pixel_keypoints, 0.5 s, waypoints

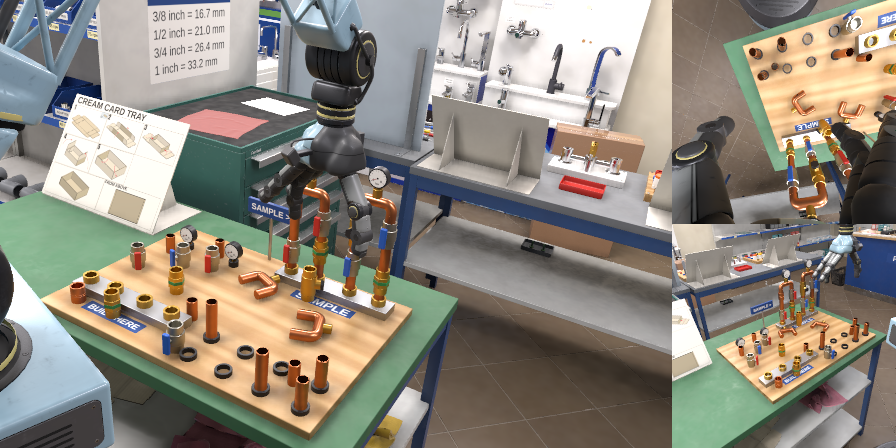R -18 1 987, -9 90 42, -69 -37 63, 135, tips 0 -80 176, 30 125 157, 0 78 179, -30 125 157. Base. Camera 718, 9 -90 -42

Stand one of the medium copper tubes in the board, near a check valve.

R493416489511540498464496481t500514500i500501500m500479499r500501500 B500500500
